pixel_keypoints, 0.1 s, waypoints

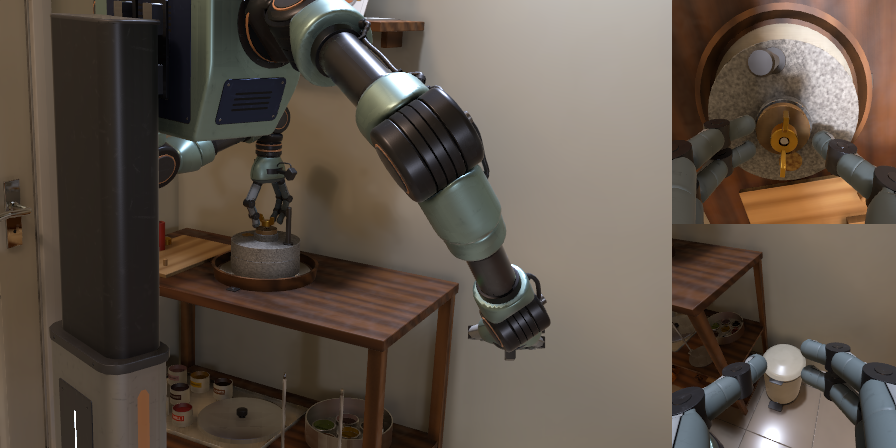R 269 178 1332, 15 24 96, 99 1 -15, 27, tips 0 -22 145, 12 21 147, -12 21 146. L -159 -13 1936, -5 97 26, -69 15 -71, 45, tips 0 32 146, 12 -31 146, -12 -30 146. Base. Camera 1490, 5 -97 -26

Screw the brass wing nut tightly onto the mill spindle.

R672652500651664501684667500t500501500i500499499m500500500 L435405516423483515445477517t500500500i500500501m500499500 B500500500
